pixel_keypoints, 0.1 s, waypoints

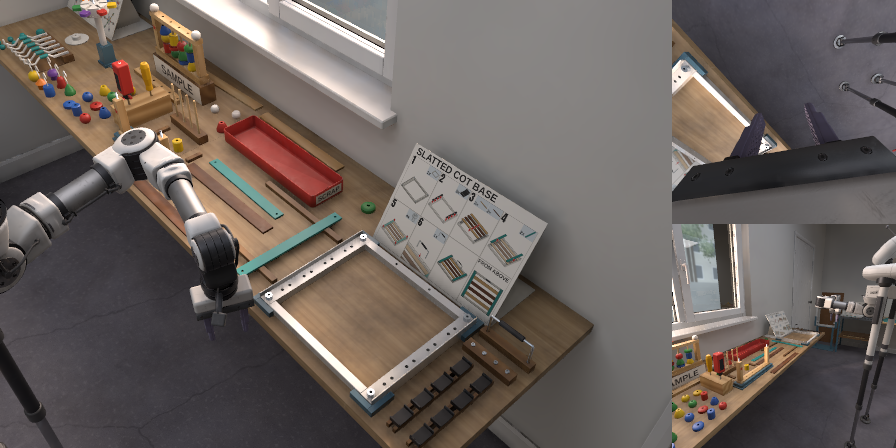R -215 209 1324, 1 73 68, -94 23 -24, 56. Base. Camera 1310, 0 -73 -68

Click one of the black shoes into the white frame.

R385596500411648499373663500 B508490506
